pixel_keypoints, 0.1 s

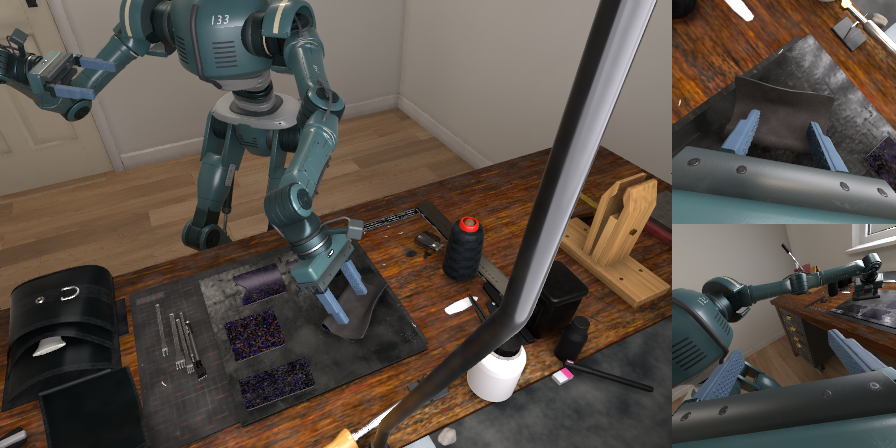R -515 -314 994, 99 12 8, -3 72 -70, 110. L 25 137 799, 49 80 35, -47 58 -67, 62. Camera 649, -2 -76 -64

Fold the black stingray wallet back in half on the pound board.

R207271499275263499252308499 L487544501511646502530601498
